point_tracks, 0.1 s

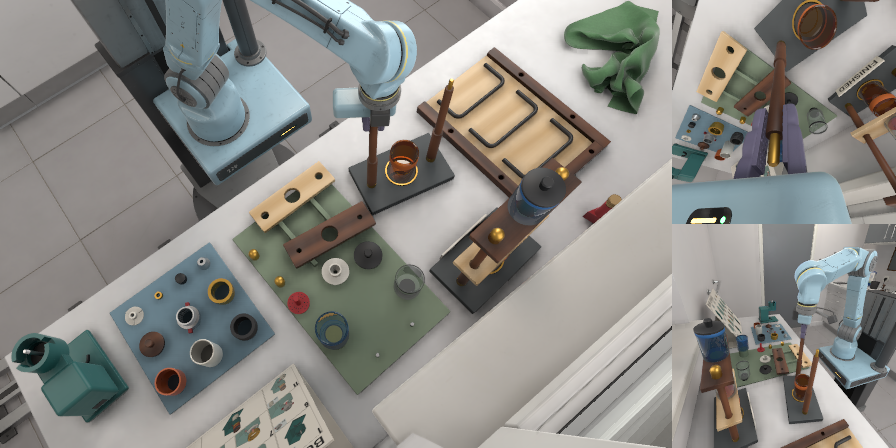R 76 -183 897, 5 35 94, 100 -3 -4, 15. Base. Camera 1055, -5 -35 -93
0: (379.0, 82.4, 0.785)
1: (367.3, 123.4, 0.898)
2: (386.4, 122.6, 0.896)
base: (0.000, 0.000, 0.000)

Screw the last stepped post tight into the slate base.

0: (378.5, 85.5, 0.785)
1: (371.4, 123.7, 0.899)
2: (381.4, 127.6, 0.895)
